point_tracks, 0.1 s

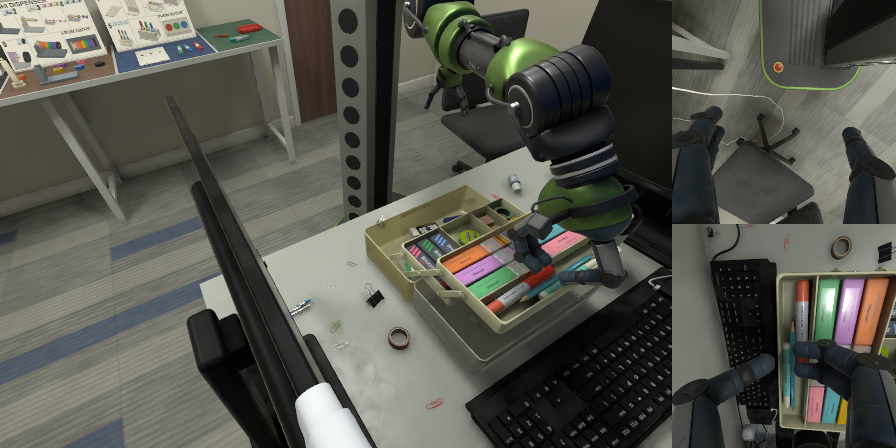R 287 68 462, 6 79 61, -55 -49 68, 17, tips 0 -18 129, 12 17 131, -12 17 131. L 415 -438 1310, 10 76 64, -81 -31 50, 126, tips 0 75 145, 12 -74 147, -12 -74 147. Base. Camera 1328, -6 -73 -68
0: (583.9, 199.5, 0.389)
1: (563.4, 282.5, 0.450)
2: (536.4, 266.1, 0.475)
3: (0.000, -0.018, 0.129)
4: (0.012, 0.017, 0.131)
5: (-0.012, 0.017, 0.131)
10: (448.2, 74.7, 1.233)
11: (426.5, 104.7, 1.346)
12: (463.8, 110.5, 1.274)
13: (0.000, 0.075, 0.145)
14: (0.012, -0.074, 0.147)
15: (-0.012, -0.074, 0.147)
base: (0.000, 0.000, 0.000)

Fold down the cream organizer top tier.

0: (583.2, 240.1, 0.383)
1: (552.3, 308.7, 0.458)
2: (528.8, 288.0, 0.481)
10: (448.2, 74.7, 1.233)
11: (426.5, 104.7, 1.347)
12: (463.8, 110.5, 1.274)
